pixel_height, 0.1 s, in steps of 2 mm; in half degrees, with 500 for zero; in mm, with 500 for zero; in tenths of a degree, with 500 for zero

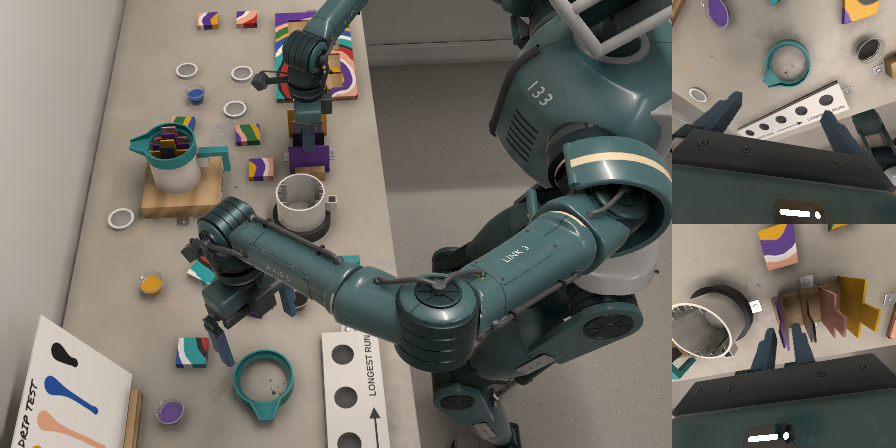R -56 983 962, 0 100 0, -6 0 100, 22. L -115 921 510, 11 98 -18, 70 5 71, 110. Base. Camera 1887, 0 79 61, 100 0 0

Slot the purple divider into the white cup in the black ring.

R307138452500500500478 L258331483 B500500500
